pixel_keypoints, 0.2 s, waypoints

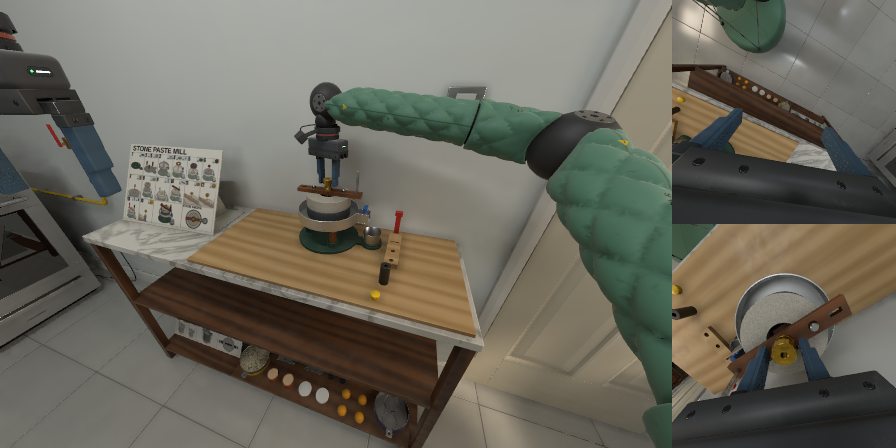R -23 -131 677, 0 86 50, -78 -32 54, 42. L -322 -47 259, 0 86 51, -100 -3 5, 110. Camera 446, 0 -86 -51

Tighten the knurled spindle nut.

R491372500501435517482433484 L141245501171436501275440501
